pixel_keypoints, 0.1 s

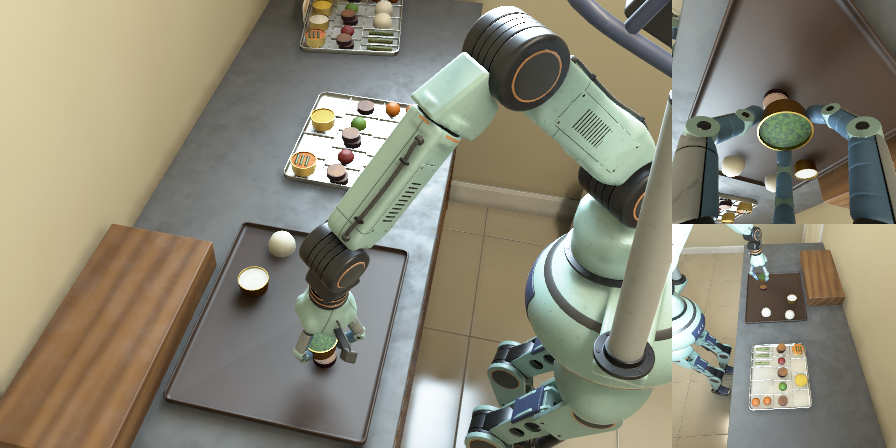R -25 191 1165, -9 58 81, -99 -16 1, 52, tips 0 -33 147, 30 18 147, -29 17 147. Base. Camera 1067, -1 -68 -73

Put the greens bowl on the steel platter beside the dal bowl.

R491574534502632532469624532t500509497i491494497m510493497 B500500500
